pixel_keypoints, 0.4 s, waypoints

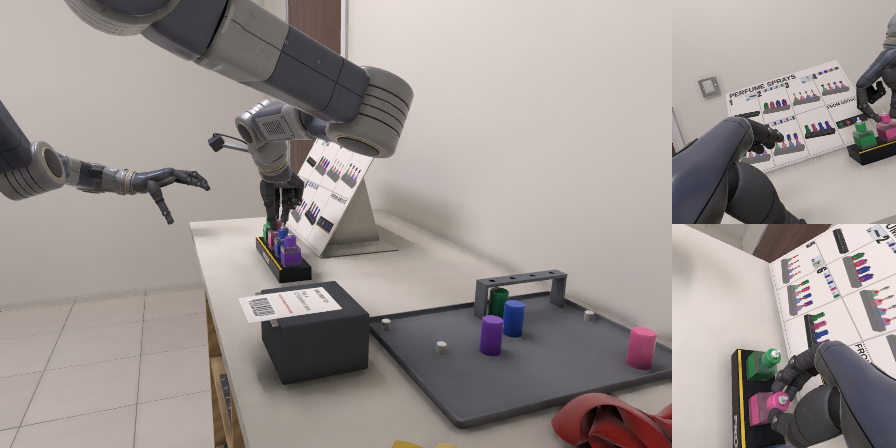R -127 -4 976, -2 97 24, 23 -23 95, 13, tips 15 33 124, 24 61 125, 6 61 124, -10 43 56, -22 42 51. L -365 -53 1130, 73 69 1, -68 72 -16, 96, tips 15 12 123, 21 -106 124, 4 -106 125, -13 -107 122, -28 -104 102. Base. Camera 1149, 1 -97 -24

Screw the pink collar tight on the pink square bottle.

R439412503436497515444495491t503521492i498490497m500491496r500500500l500500500 L316416500 B500500500
